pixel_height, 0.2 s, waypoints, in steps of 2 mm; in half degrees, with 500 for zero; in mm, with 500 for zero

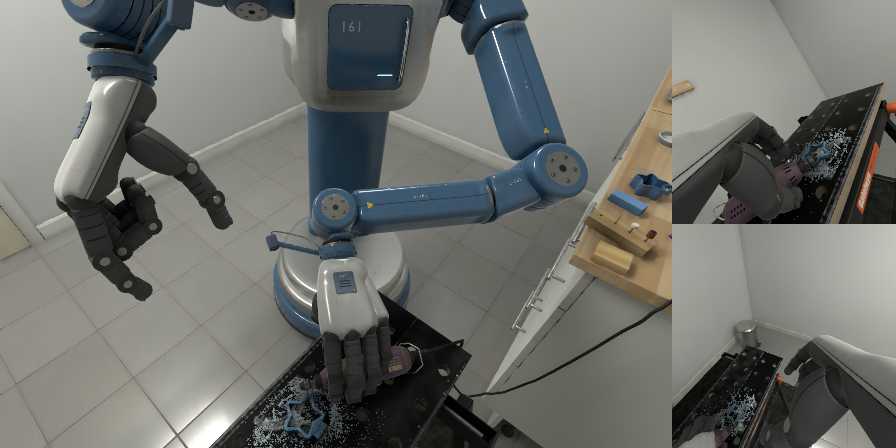R -176 332 293, 44 88 -15, -60 17 -78, 67, tips 21 6 177, 21 127 178, 9 62 105, -14 57 94, -31 55 84. L 19 614 266, 3 90 -44, -19 43 88, 57, tips 22 -27 177, 30 -105 178, 5 -105 178, -18 -105 172, -39 -106 155. Camera 1433, 2 70 72, 100 -3 0

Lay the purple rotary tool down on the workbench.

R180248551500500500499t500500500i500500500m500500500r500500500l500500500 L335373409500500500502t499501500i500499500m500499500r500498500l500496500
